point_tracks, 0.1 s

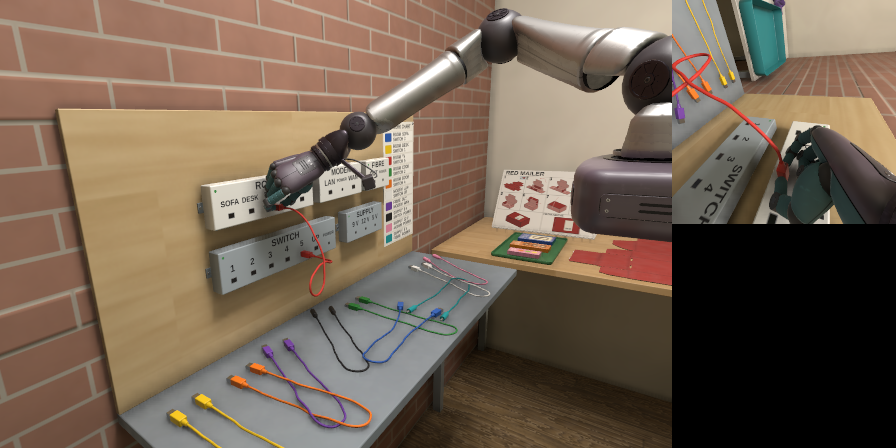R -130 -34 823, -57 58 58, -58 21 -79, 7, tips 19 31 107, 19 61 108, 7 45 63, -10 43 56, -22 42 51. Base. Camera 1278, -4 -97 -24
0: (303.1, 169.4, 0.753)
1: (277.7, 205.8, 0.833)
2: (268.8, 208.1, 0.812)
3: (0.019, 0.031, 0.107)
4: (0.019, 0.061, 0.108)
5: (0.007, 0.045, 0.063)
6: (-0.010, 0.043, 0.056)
7: (-0.022, 0.042, 0.051)
base: (0.000, 0.000, 0.000)

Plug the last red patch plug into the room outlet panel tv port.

0: (305.5, 170.3, 0.748)
1: (281.4, 205.9, 0.833)
2: (269.1, 208.9, 0.805)
3: (0.018, 0.026, 0.108)
4: (0.017, 0.069, 0.107)
5: (0.007, 0.043, 0.069)
6: (-0.010, 0.042, 0.059)
7: (-0.022, 0.040, 0.054)
